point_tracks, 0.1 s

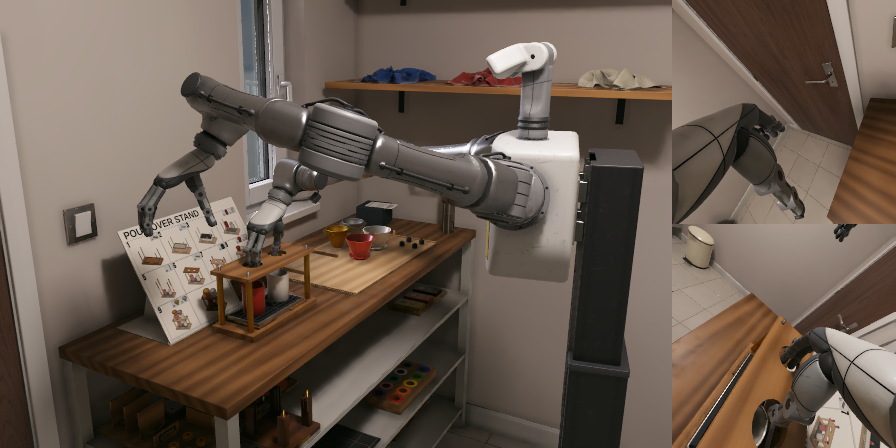R -182 88 1659, -10 94 34, -55 23 -80, 67, tips 12 9 134, 25 92 135, 7 92 135, -11 45 65. L -301 -1 1239, 1 96 28, 90 -13 41, 104, tips 9 10 133, 25 -112 135, 7 -113 135, -11 -113 131. Base. Camera 1564, -1 -96 -27
0: (267.4, 213.5, 1.619)
1: (275.0, 252.8, 1.694)
2: (253.4, 262.0, 1.624)
3: (0.012, 0.009, 0.134)
4: (0.025, 0.092, 0.135)
5: (0.007, 0.092, 0.135)
6: (-0.011, 0.045, 0.065)
10: (173.6, 160.8, 1.206)
11: (210.3, 218.3, 1.264)
12: (145.8, 226.6, 1.213)
13: (0.009, 0.010, 0.133)
14: (0.025, -0.112, 0.135)
15: (0.007, -0.113, 0.135)
16: (-0.011, -0.113, 0.131)
base: (0.000, 0.000, 0.000)

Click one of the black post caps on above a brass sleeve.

0: (267.4, 213.4, 1.619)
1: (275.6, 252.5, 1.696)
2: (252.7, 262.3, 1.622)
3: (0.011, 0.007, 0.134)
4: (0.025, 0.095, 0.135)
5: (0.007, 0.095, 0.135)
6: (-0.011, 0.044, 0.070)
10: (173.6, 160.8, 1.206)
11: (210.3, 218.4, 1.264)
12: (145.8, 226.6, 1.213)
